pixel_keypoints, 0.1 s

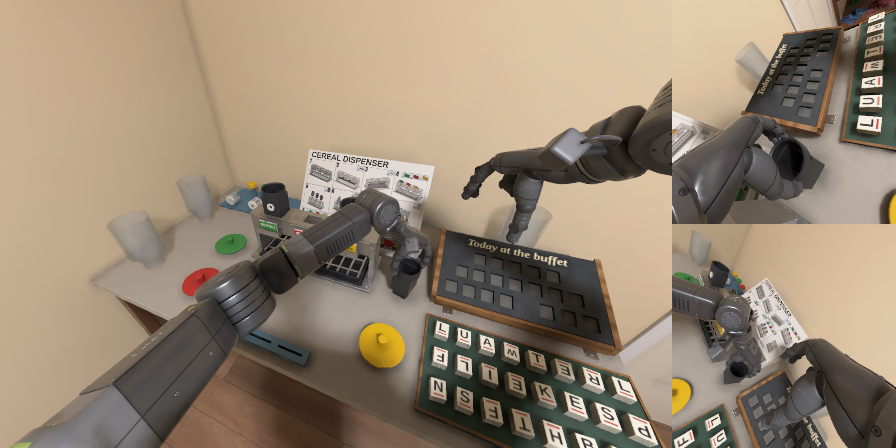R 253 -20 405, -1 69 72, -24 -70 67, 89, tips 15 -6 125, 24 98 126, 6 99 126, -10 40 66, -22 39 59. L 188 109 639, 1 81 59, -93 23 -30, 61, tips 15 -6 125, 24 -82 125, 6 -82 125, -10 -40 63, -21 -39 57. Base. Head 8 32. Camera 570, -1 -80 -60

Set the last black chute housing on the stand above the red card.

R696379500t500500500i500501500m500501500r500500500l500500500 L579506498561566502582556495t502465494i498520497m499519495r500500498l501500498 B500500500
